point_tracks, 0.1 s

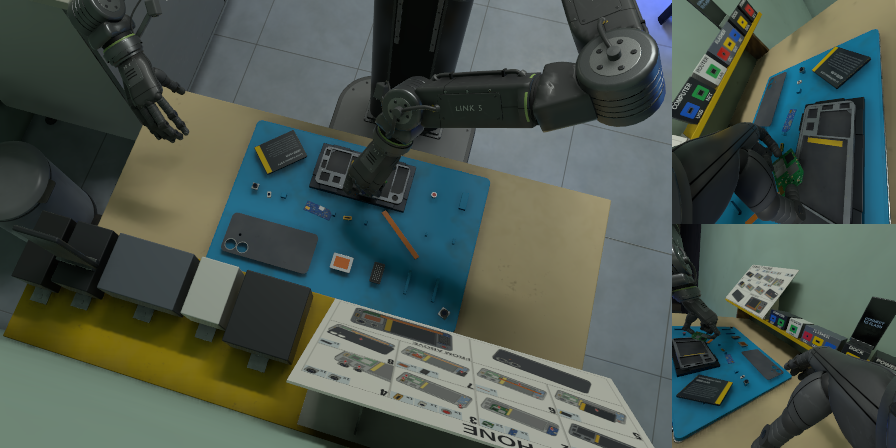R -266 -195 1055, 50 41 76, 16 82 -55, 81, tips 13 -10 103, 18 89 104, 3 90 105, -11 90 102, -24 88 86. L 65 -72 1092, 21 36 91, 81 -59 5, 24, tips 13 -14 91, 14 -64 91, 5 -37 56, -8 -34 50, -18 -34 45. Base. Camera 1068, -3 -32 -95
0: (126.8, 67.4, 0.964)
1: (179.3, 89.0, 1.083)
2: (180.7, 131.1, 1.028)
3: (0.013, -0.010, 0.103)
4: (0.018, 0.089, 0.104)
5: (0.003, 0.090, 0.105)
6: (-0.011, 0.090, 0.102)
7: (-0.024, 0.088, 0.086)
10: (359.9, 150.9, 0.983)
11: (381.3, 175.1, 1.093)
12: (361.6, 189.4, 1.091)
13: (0.013, -0.014, 0.091)
14: (0.014, -0.064, 0.091)
15: (0.005, -0.037, 0.056)
16: (-0.008, -0.034, 0.050)
17: (-0.018, -0.034, 0.045)
base: (0.000, 0.000, 0.000)

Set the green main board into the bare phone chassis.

0: (126.0, 67.3, 0.965)
1: (178.7, 88.9, 1.083)
2: (180.0, 130.9, 1.028)
10: (332.4, 129.3, 0.998)
11: (352.2, 156.7, 1.109)
12: (344.6, 169.7, 1.103)
13: (0.013, -0.017, 0.090)
14: (0.014, -0.061, 0.090)
